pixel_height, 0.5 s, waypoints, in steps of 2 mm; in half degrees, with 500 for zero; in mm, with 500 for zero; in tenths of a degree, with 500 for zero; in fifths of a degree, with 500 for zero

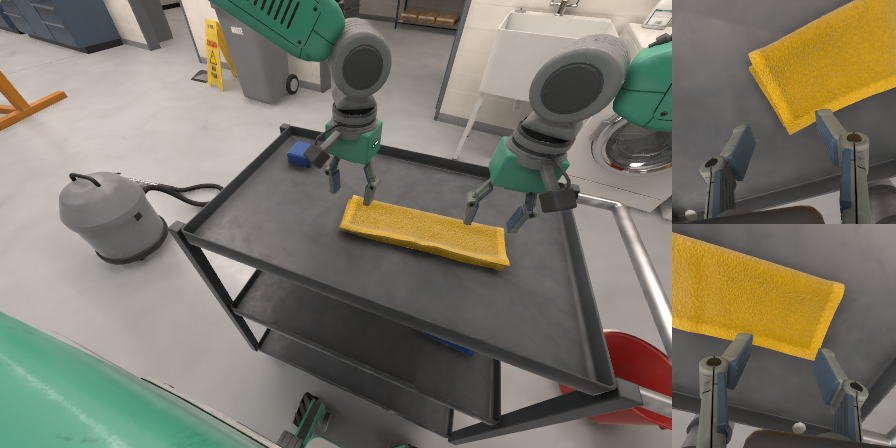R 254 327 305, -1 100 -1, 96 1 -27, 56. L 28 327 377, 1 100 -1, 87 -1 -50, 56. Base. Head 23 47. Camera 1242, 0 74 67, 100 0 0

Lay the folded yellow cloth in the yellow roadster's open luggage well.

R489219457500514499500 L351191457501486501500 B500500500
